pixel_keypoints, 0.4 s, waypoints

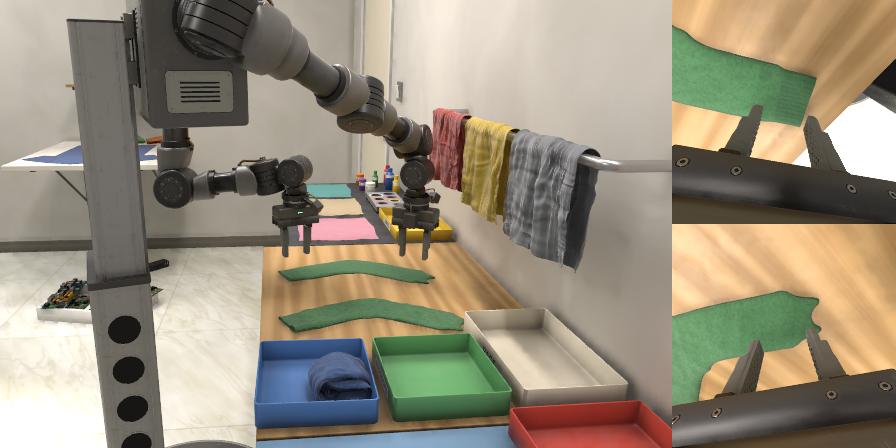R 199 75 1443, -1 96 28, 88 14 -45, 50. L -103 68 1451, -1 96 28, -88 12 -45, 49. Base. Camera 537, 1 -96 -28

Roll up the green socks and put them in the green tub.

R577503510562567510588573510 L459501510447570510471563509 B500500500
